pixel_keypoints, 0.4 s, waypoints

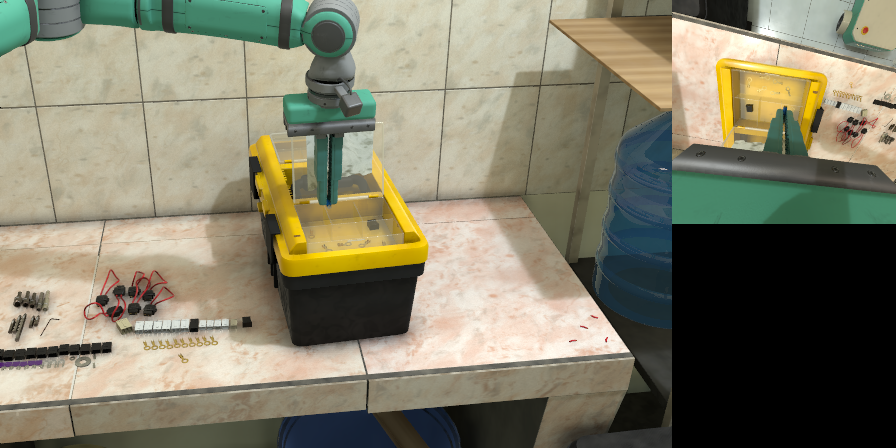R -14 -46 1306, -3 82 57, -98 9 -18, 5. Camera 858, 1 -87 -50

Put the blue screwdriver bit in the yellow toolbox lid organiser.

R510348512513448513501449513
